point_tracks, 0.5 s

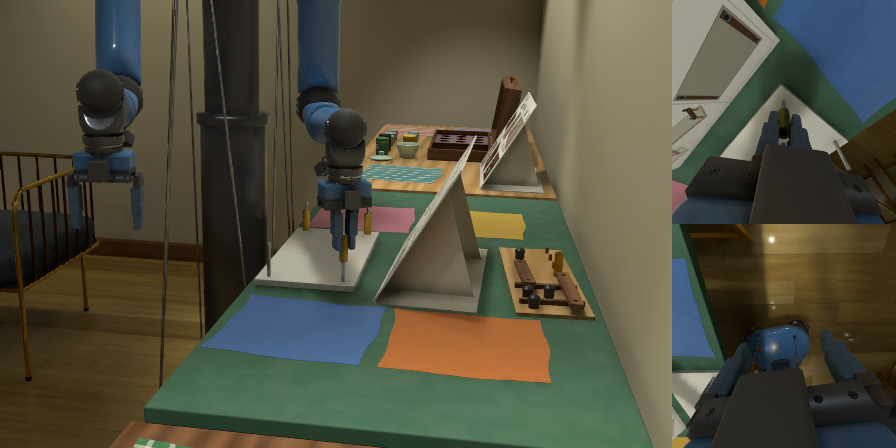R -398 -6 1421, -2 97 26, -100 -2 -1, 94. L 15 36 1582, -1 96 26, -94 8 -33, 17. Base. Camera 1338, 2 -97 -26
0: (103.0, 151.8, 1.390)
1: (139.6, 220.3, 1.421)
2: (74.2, 219.3, 1.420)
10: (343.8, 181.4, 1.550)
11: (333.8, 242.6, 1.575)
12: (351.7, 241.0, 1.588)
base: (0.000, 0.000, 0.000)

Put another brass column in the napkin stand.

0: (103.0, 151.8, 1.390)
1: (139.6, 220.4, 1.421)
2: (74.2, 219.4, 1.420)
10: (343.7, 188.0, 1.553)
11: (337.8, 248.6, 1.582)
12: (347.5, 247.7, 1.588)
